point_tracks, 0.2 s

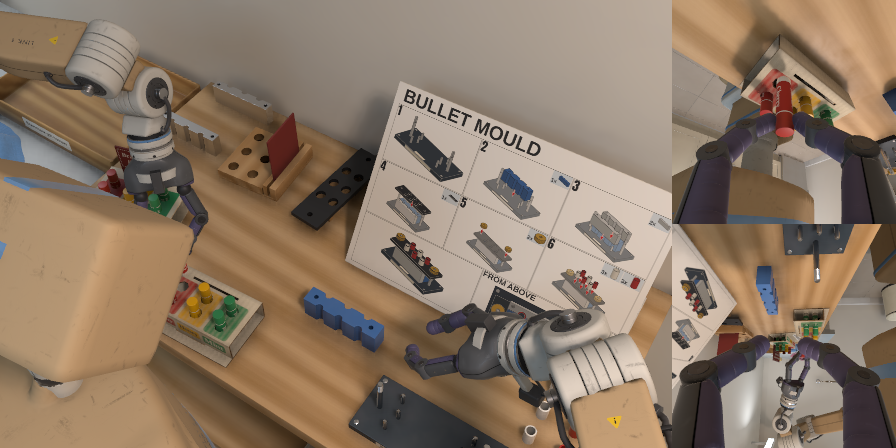R 110 141 958, -54 7 84, -64 60 -47, 24, tips 0 -21 146, 0 20 147. L -232 33 1136, 11 88 46, 98 -18 11, 11, tips 0 15 145, 0 -13 146. Base. Camera 1009, -3 -63 -77
0: (495.7, 344.6, 0.857)
1: (435.7, 326.6, 0.968)
2: (414.3, 351.0, 0.947)
3: (0.000, -0.021, 0.146)
4: (0.000, 0.020, 0.147)
10: (156.6, 170.5, 1.080)
11: (185.1, 244.3, 1.137)
12: (163.7, 248.1, 1.134)
13: (0.000, 0.015, 0.145)
14: (0.000, -0.013, 0.146)
base: (0.000, 0.000, 0.000)

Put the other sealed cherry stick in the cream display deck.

0: (495.9, 344.7, 0.857)
1: (436.0, 326.7, 0.968)
2: (414.5, 351.2, 0.947)
10: (157.2, 178.2, 1.077)
11: (179.5, 253.7, 1.132)
12: (165.6, 255.4, 1.131)
13: (0.000, 0.005, 0.142)
14: (0.000, 0.001, 0.140)
